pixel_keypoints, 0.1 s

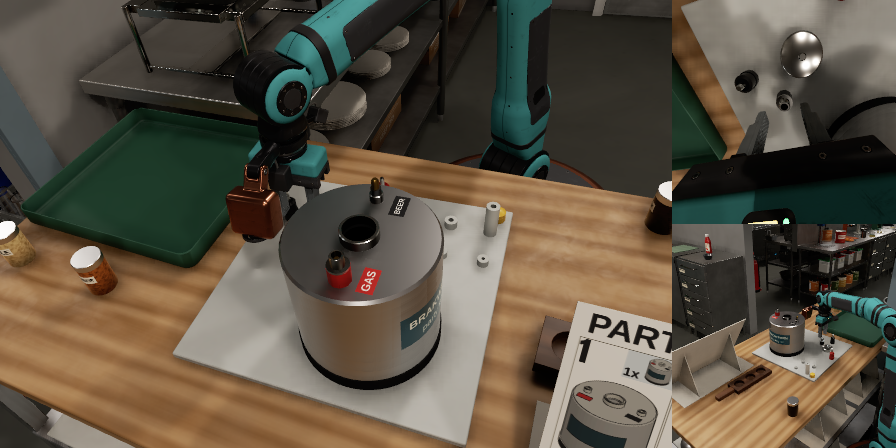R -61 -24 851, 11 71 69, 93 18 -33, 46. Base. Camera 652, -11 -71 -70

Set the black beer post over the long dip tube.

R450391502445473502481484502
